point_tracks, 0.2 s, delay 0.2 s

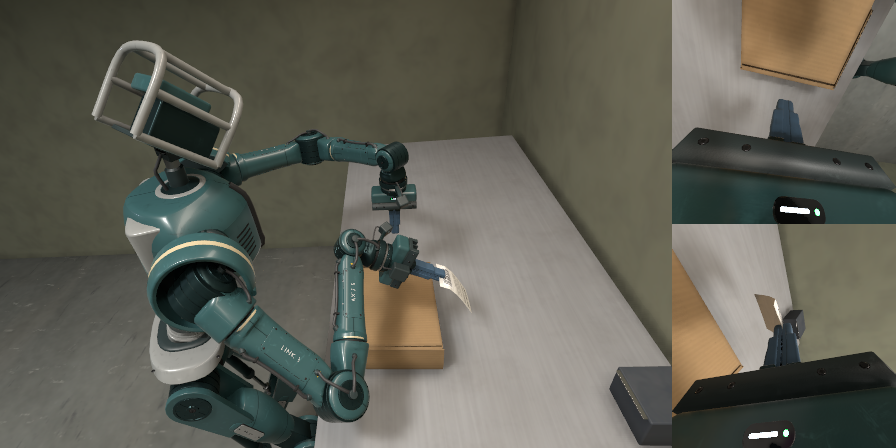R 227 112 914, 95 31 11, 32 -77 -55, 0. L 158 11 1101, 11 81 57, -99 4 14, 0. Base. Camera 828, -11 -82 -56
0: (387.0, 257.5, 0.900)
1: (435.4, 276.8, 0.919)
2: (439.5, 270.4, 0.908)
10: (392.5, 188.2, 1.033)
11: (390.3, 227.1, 1.103)
12: (397.9, 226.8, 1.100)
base: (0.000, 0.000, 0.000)

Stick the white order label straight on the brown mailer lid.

0: (359.2, 247.6, 0.942)
1: (406.0, 266.4, 0.961)
2: (409.6, 260.3, 0.950)
10: (392.5, 188.1, 1.033)
11: (390.2, 227.1, 1.103)
12: (398.0, 226.7, 1.100)
